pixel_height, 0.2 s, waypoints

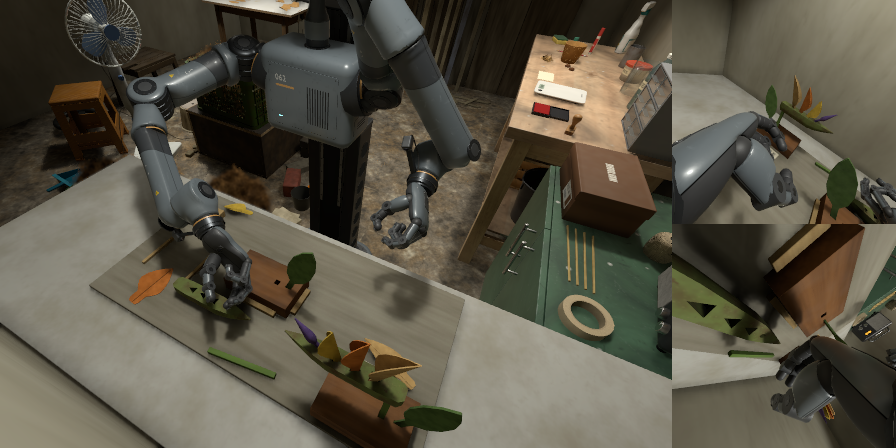R -201 569 354, 3 8 -100, 80 59 7, 20, tips 17 29 123, 25 65 125, 6 65 124, -13 40 66. L 106 489 452, -80 52 -31, -38 -2 93, 14, tips 17 -25 108, 26 -67 109, 6 -44 75, -13 -40 66. Base. Camera 691, 3 71 70, 100 -4 0

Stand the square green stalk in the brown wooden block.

R217301119510521481500t500500500i500500500m500500500r500500500 L378236202500500500501t500500500i500500500m500500500r500500500 B500500500
